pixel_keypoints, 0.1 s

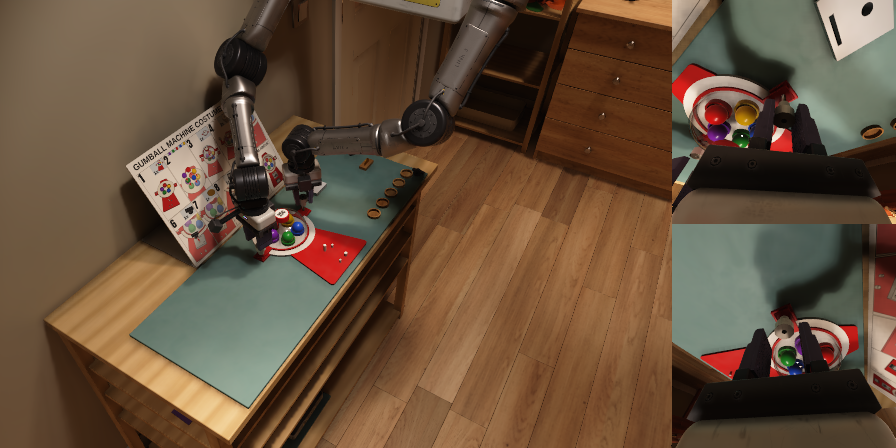R -190 35 1296, 0 73 69, -69 -50 52, 36. L -89 -74 1425, 0 72 69, 97 -17 18, 24. Base. Camera 999, 0 -72 -69

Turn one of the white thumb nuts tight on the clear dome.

R418468502430530503416513502 L464407502473458501460461502 B500500500
